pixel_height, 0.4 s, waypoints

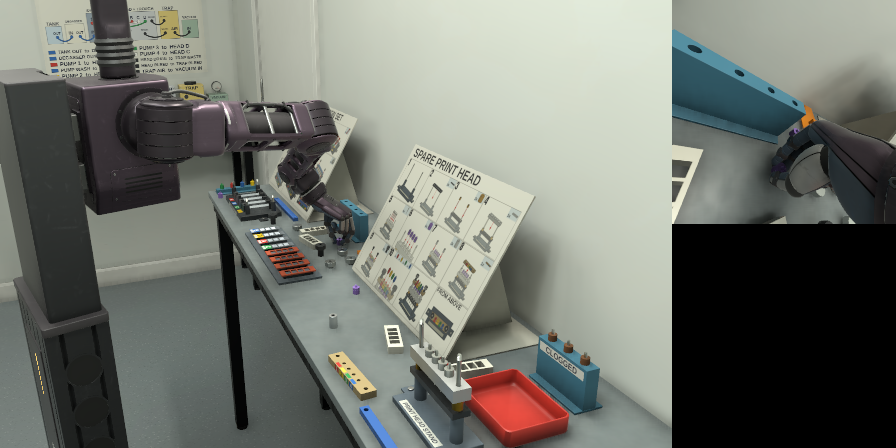R -8 545 1465, 1 100 0, 98 -1 -18, 6, tips 13 29 104, 20 47 106, 5 49 105, -9 34 54, -18 33 49. Base. Camera 559, -1 33 95, 100 3 0

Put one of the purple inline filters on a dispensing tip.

R341224057499499501494t501511496i498495498m500496498r500500497l501500498 B500500500
